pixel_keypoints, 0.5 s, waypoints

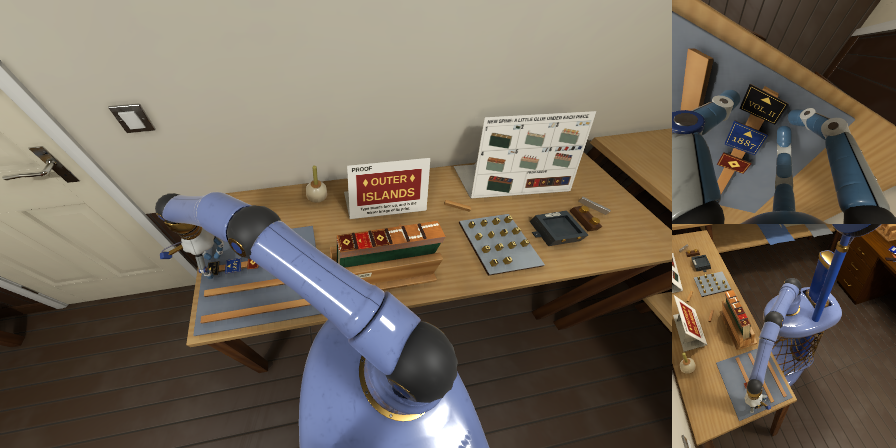R -404 110 857, 1 59 80, -17 -79 59, 44, tips 0 -62 147, 12 7 147, -11 7 147. Base. Head -10 54. Camera 1596, 0 -59 -81

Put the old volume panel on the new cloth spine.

R362523515377567510379538516t500500500i500500500m500500500 B500500500
